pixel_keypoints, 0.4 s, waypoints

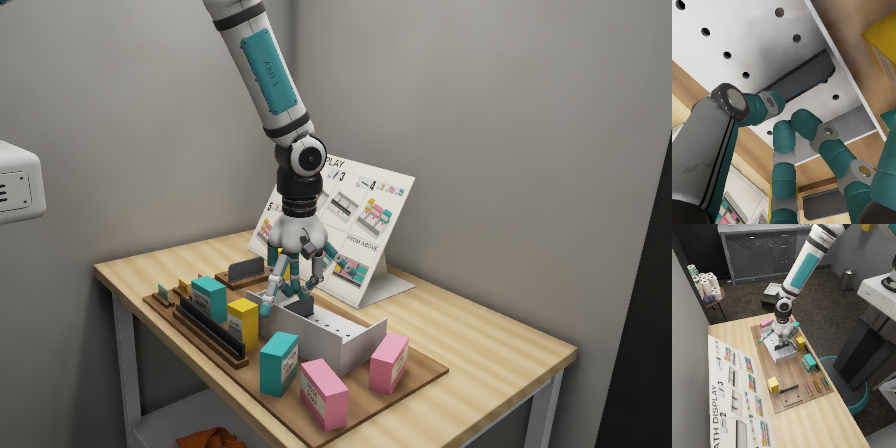R -70 120 961, -5 94 34, -75 -26 60, 10, tips 0 -13 146, 112 -36 130, 8 11 146, -8 11 146, -112 -36 130. Base. Camera 518, 4 -95 -32

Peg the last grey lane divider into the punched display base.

R453470506463565509449557513t500497500i501500499m501502500r499501500l499499499 B500500500
